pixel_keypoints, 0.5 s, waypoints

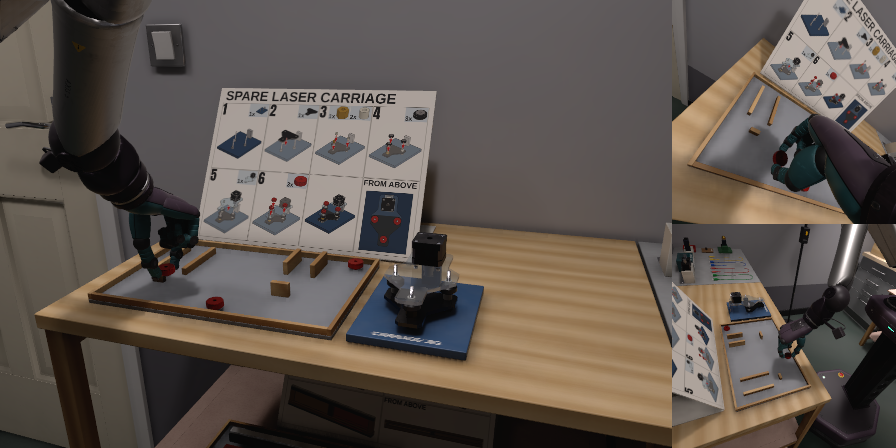R -247 60 849, 3 94 33, 46 -31 84, 11, tips 16 28 124, 15 64 125, 7 44 66, -10 42 59, -22 41 53. Camera 388, -2 -94 -33

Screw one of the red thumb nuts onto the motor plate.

R410385412422511448433501432t500505499i501495499m500500500r500500499l500500500
